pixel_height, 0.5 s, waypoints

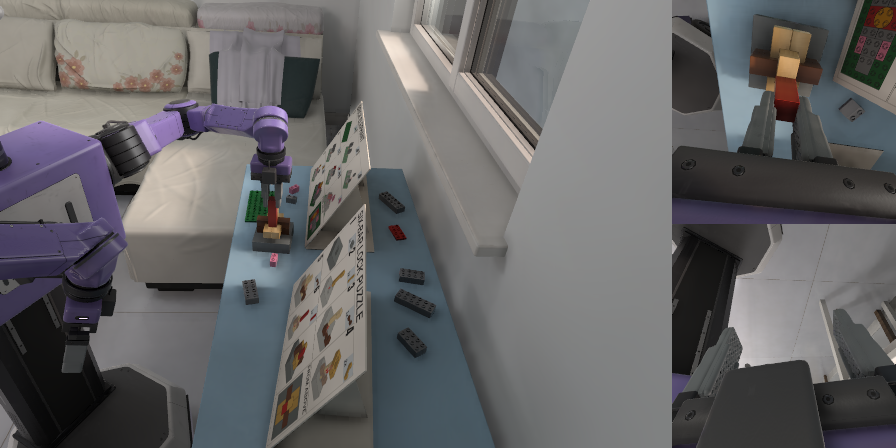R -403 668 512, -33 94 -11, 32 0 -95, 94. L -118 675 979, 0 100 0, 100 0 -5, 20. Base. Camera 822, 4 60 80, 100 -7 0

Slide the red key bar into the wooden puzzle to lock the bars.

R075340154 L271208121500500500480 B500500500
